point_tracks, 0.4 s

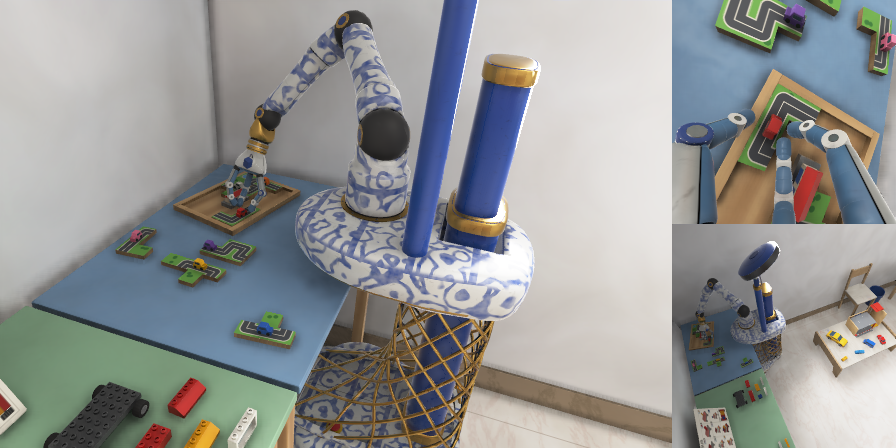R -274 -63 1314, -33 94 9, -84 -34 42, 31, tips 0 -45 147, 11 6 146, -11 6 147. Base. Camera 1436, 7 -86 -51
0: (251.7, 160.6, 1.303)
1: (245.2, 203.8, 1.303)
2: (231.5, 198.1, 1.325)
3: (0.000, -0.045, 0.147)
4: (0.011, 0.006, 0.146)
5: (-0.011, 0.006, 0.147)
base: (0.000, 0.000, 0.000)

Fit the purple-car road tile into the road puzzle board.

0: (247.0, 154.6, 1.245)
1: (238.0, 199.4, 1.254)
2: (227.7, 192.2, 1.286)
3: (0.000, -0.046, 0.147)
4: (0.011, 0.006, 0.147)
